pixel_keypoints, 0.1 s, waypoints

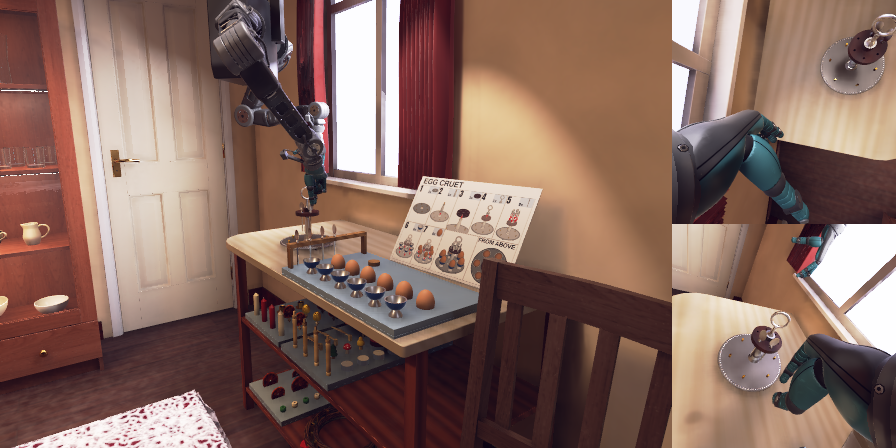R -75 -77 1540, 1 98 21, 19 -21 96, 8, tips 15 31 124, 15 63 125, 7 43 74, -10 40 66. L -132 -267 1968, -67 66 34, -71 -71 -1, 96, tips 15 12 123, 21 -106 124, 4 -106 125, -13 -107 122. Base. Camera 436, -1 -98 -21

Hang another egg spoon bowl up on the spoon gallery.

R478412490480467490479465490t500500500i500500500m500500500r500500500 L487376500459392500478420500t500500500i500500500m500500500r500500500 B500500500
